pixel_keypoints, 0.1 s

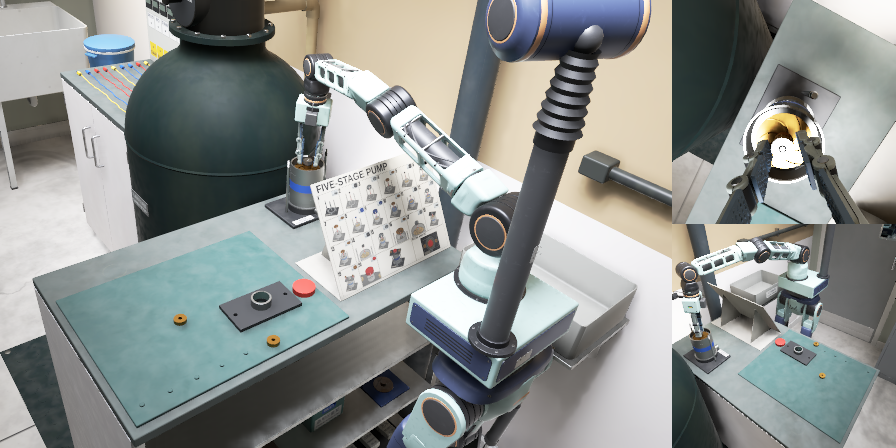R -80 -196 1739, -12 79 60, 98 18 -3, 34. Base. Camera 974, 8 -83 -55

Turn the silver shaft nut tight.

R476345500466398500478400500 B500500500
